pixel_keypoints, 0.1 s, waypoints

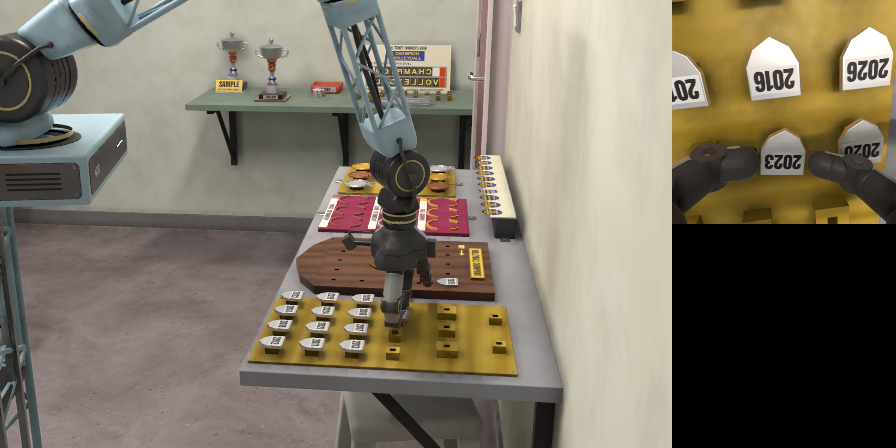R 115 164 1557, 3 93 37, 27 -36 89, 38, tips 0 -32 157, 30 124 158, 0 30 160, -30 125 157. Base. Camera 651, 0 -95 -30

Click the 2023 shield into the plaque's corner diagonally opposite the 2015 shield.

R562543500559643502565623499t500502501i500502498m500498500r500500500 B500500500
